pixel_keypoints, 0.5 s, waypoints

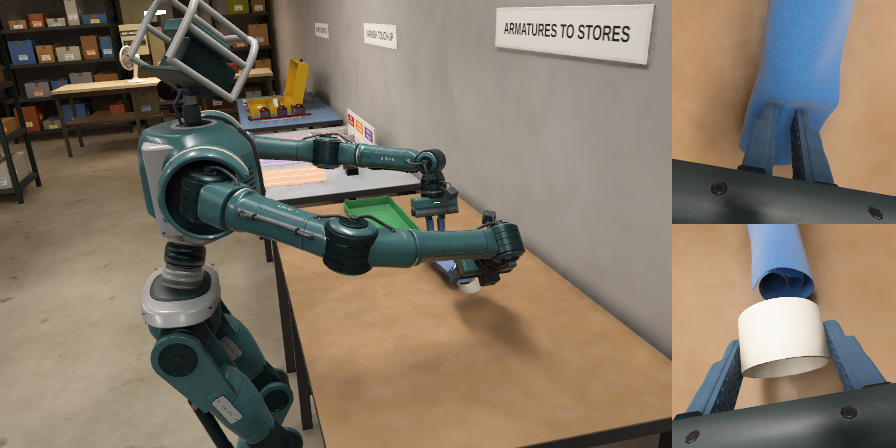R 292 113 1229, -8 38 92, 98 -12 14, 65. L 260 47 1457, 10 98 15, -98 12 -13, 14. Base. Camera 633, -6 -93 -36

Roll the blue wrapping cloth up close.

R650552501616581502650573501 L596460502593530502605528502 B500500500
